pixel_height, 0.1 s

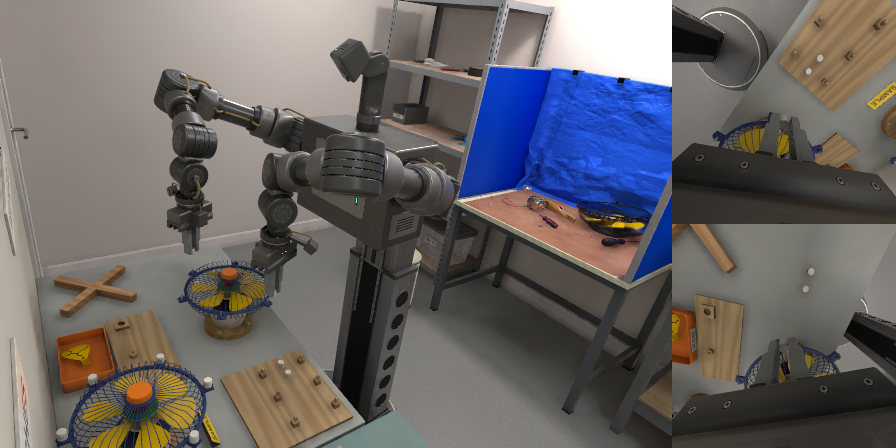R -316 592 1035, 0 100 1, 49 -1 87, 14. L -82 592 880, 1 100 -1, -49 0 -87, 14. Base. Camera 768, 5 42 91, 99 -11 0

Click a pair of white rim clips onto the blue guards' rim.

R191257161499493501486 L267287162501493501486 B500500500
